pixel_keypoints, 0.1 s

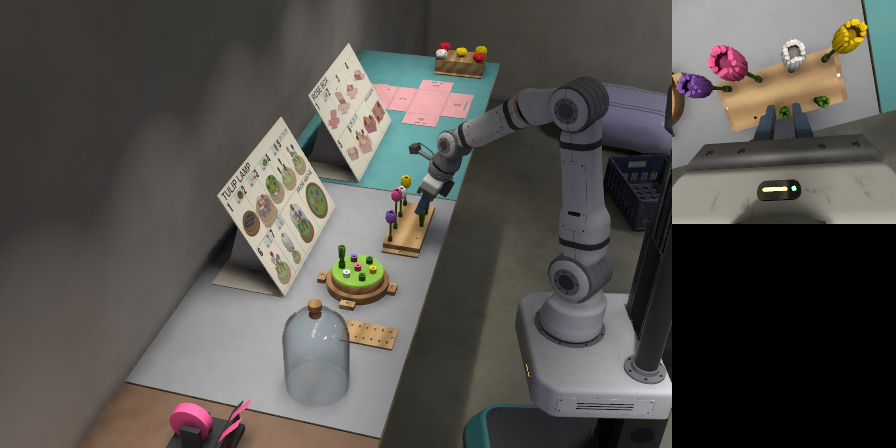R 228 -44 2085, -29 69 66, 47 -50 73, 24. Camera 1209, -1 -83 -56

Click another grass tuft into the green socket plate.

R601432504
